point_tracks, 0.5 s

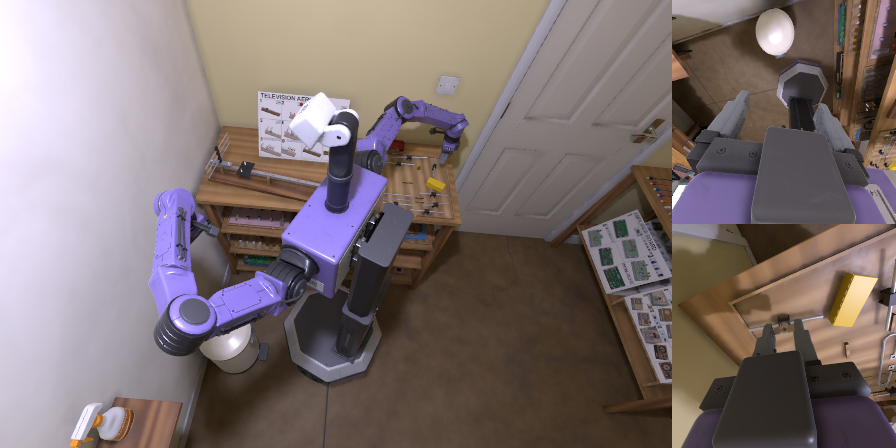R 509 -314 1624, -5 55 83, -26 80 -54, 29. L -415 68 1022, -6 55 83, 48 -72 51, 94. Base. Camera 1233, 6 -55 -83
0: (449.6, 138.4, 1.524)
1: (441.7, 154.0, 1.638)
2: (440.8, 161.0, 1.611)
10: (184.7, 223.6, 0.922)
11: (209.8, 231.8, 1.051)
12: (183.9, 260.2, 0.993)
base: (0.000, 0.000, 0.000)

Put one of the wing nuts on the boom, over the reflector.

0: (418.4, 129.0, 1.497)
1: (412.1, 147.4, 1.602)
2: (411.4, 150.5, 1.591)
10: (184.5, 223.7, 0.922)
11: (209.6, 231.8, 1.051)
12: (183.7, 260.3, 0.993)
